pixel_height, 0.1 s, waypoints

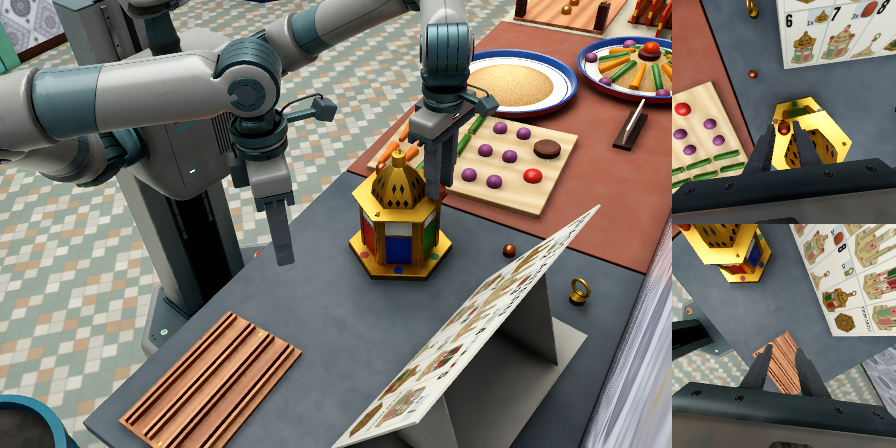R -121 554 577, 0 100 0, 23 0 -97, 42. L 134 642 796, 0 100 0, -66 0 -75, 32. Base. Camera 794, -5 67 74, 100 8 0

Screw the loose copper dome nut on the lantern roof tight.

R281243241500499500500 L438185151500407500495 B500500500
